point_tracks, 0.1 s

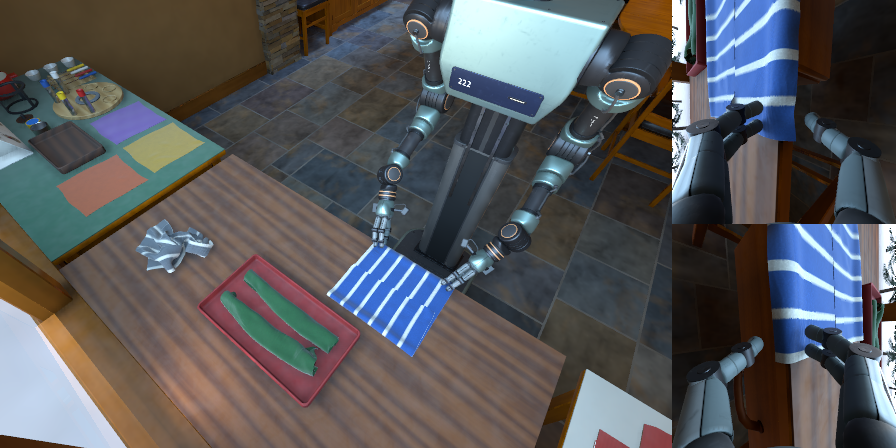R 159 64 1154, -11 99 5, -44 -1 -90, 46, tips 0 -32 146, 12 31 147, -12 31 146. L 360 186 1055, -70 63 34, 44 1 90, 46, tips 0 32 146, 12 -31 147, -12 -32 147. Base. Camera 1724, 0 -62 -78
0: (384.8, 207.0, 1.148)
1: (383.8, 241.0, 1.184)
2: (377.8, 241.8, 1.124)
3: (0.000, -0.032, 0.146)
4: (0.012, 0.031, 0.147)
5: (-0.012, 0.031, 0.146)
10: (480.6, 259.3, 1.015)
11: (449.9, 280.2, 1.085)
12: (447.1, 283.4, 1.025)
13: (0.000, 0.032, 0.146)
14: (0.012, -0.031, 0.147)
15: (-0.012, -0.032, 0.147)
base: (0.000, 0.000, 0.000)

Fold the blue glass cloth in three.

0: (383.3, 208.4, 1.144)
1: (382.3, 242.6, 1.179)
2: (376.1, 243.5, 1.119)
10: (479.5, 261.3, 1.010)
11: (448.7, 282.1, 1.081)
12: (445.8, 285.4, 1.021)
15: (-0.012, -0.032, 0.146)
